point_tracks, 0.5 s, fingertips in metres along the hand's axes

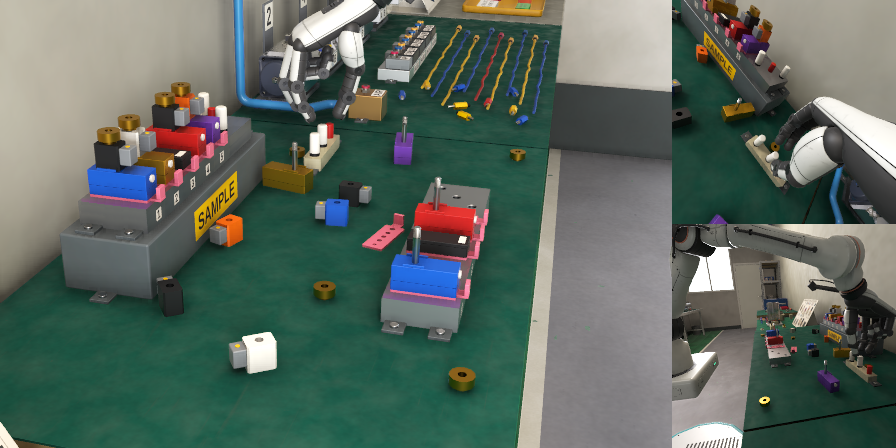R -20 -191 1457, -2 91 41, -99 4 -13, 28, tips 21 42 176, 33 91 178, 9 91 177, -14 57 94, -31 55 85. Base. Camera 517, 2 -91 -41
0: (323.7, 35.1, 1.408)
1: (337.3, 107.1, 1.461)
2: (308.3, 107.8, 1.454)
3 thumb: (0.021, 0.042, 0.176)
4 index: (0.033, 0.091, 0.178)
5 middle: (0.009, 0.091, 0.177)
6 ring: (-0.014, 0.057, 0.094)
7 little: (-0.031, 0.055, 0.085)
base: (0.000, 0.000, 0.000)

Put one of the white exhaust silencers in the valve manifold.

0: (323.4, 45.5, 1.414)
1: (336.9, 116.8, 1.467)
2: (308.1, 117.5, 1.461)
3 thumb: (0.021, 0.042, 0.177)
4 index: (0.033, 0.092, 0.178)
5 middle: (0.009, 0.091, 0.178)
7 little: (-0.030, 0.056, 0.085)
